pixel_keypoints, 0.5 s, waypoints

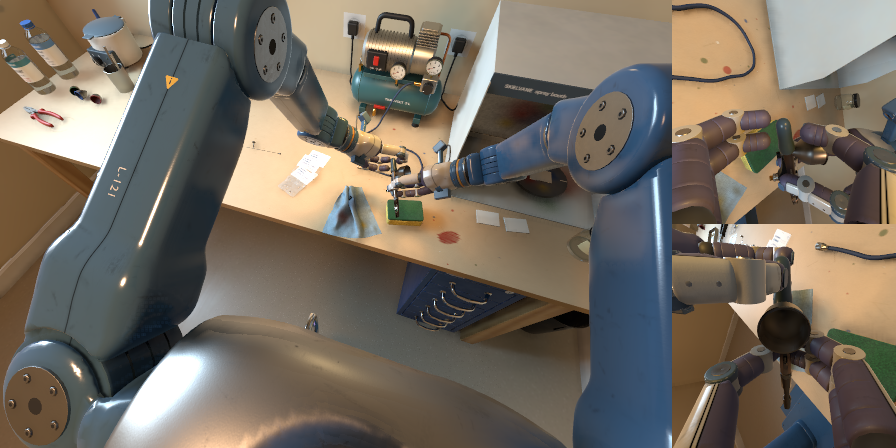R 144 -88 691, -71 10 70, 70 11 70, 1, tips 0 -8 145, 12 9 145, -12 10 146. L 148 -151 709, 79 22 57, 58 -1 -81, 26, tips 0 23 129, 12 -20 131, -12 -20 130. Camera 676, -1 -51 -86

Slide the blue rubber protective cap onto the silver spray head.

R605428500556444504559445497t500531480i500473484m500474486 L522381499566405495550411503t500499500i500499500m500499500
